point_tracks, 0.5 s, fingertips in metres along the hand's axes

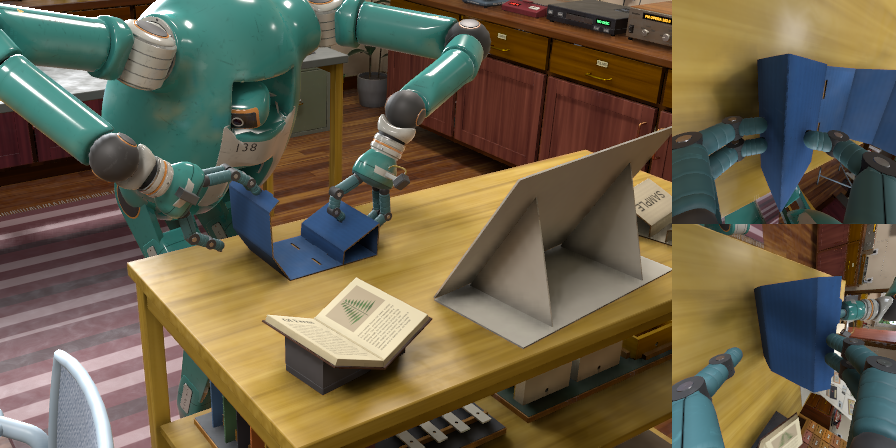R -169 -15 1413, 66 35 66, 50 -86 -5, 92, tips 0 -56 145, 12 54 147, -12 54 146. L 23 5 1567, -43 90 9, -71 -28 -64, 35, tips 0 28 127, 12 -24 130, -12 -24 130. Base. Camera 687, 1 -91 -41
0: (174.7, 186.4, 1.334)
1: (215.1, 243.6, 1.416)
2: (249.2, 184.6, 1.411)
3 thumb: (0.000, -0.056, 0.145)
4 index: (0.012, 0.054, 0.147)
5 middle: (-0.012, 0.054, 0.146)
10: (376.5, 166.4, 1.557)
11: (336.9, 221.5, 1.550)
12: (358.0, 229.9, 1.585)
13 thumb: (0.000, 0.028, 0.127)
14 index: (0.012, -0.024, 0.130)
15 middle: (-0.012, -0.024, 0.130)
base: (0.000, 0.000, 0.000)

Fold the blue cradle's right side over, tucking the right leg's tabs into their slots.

0: (230.4, 180.5, 1.387)
1: (256.4, 243.0, 1.463)
2: (296.1, 190.6, 1.471)
3 thumb: (0.000, -0.055, 0.145)
5 middle: (-0.012, 0.054, 0.147)
10: (375.8, 170.1, 1.559)
11: (339.6, 226.5, 1.558)
12: (354.8, 232.3, 1.584)
13 thumb: (0.000, 0.023, 0.128)
14 index: (0.012, -0.022, 0.129)
15 middle: (-0.012, -0.022, 0.130)
